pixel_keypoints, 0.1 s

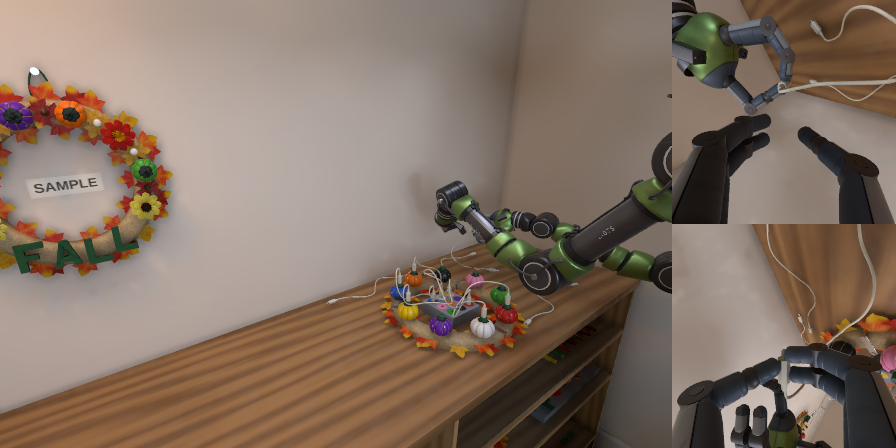R 512 38 1313, -79 42 44, 17 85 -51, 5, tips 0 -12 128, 12 9 129, -12 11 130. L 457 -9 1289, 63 16 76, -64 65 40, 29, tips 0 24 145, 12 -23 147, -12 -23 147. Base. Camera 630, -3 -95 -31

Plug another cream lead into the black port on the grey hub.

R665497505633514500634518504t500508496i500494497m500491495 L613490505620504504631491504t500500500i500500500m500500500 B500500500
